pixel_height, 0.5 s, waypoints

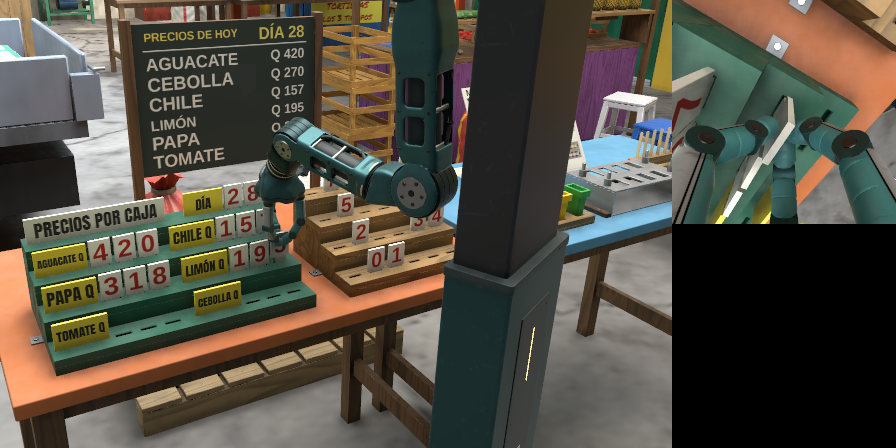R -99 585 1300, 1 100 5, 50 4 -86, 2, tips 0 -13 152, 6 4 152, -7 4 151. Base. Camera 709, 1 39 92, 100 -2 0

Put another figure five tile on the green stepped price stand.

R280242112500500500499t500522487i490485491m508486492 B500500500
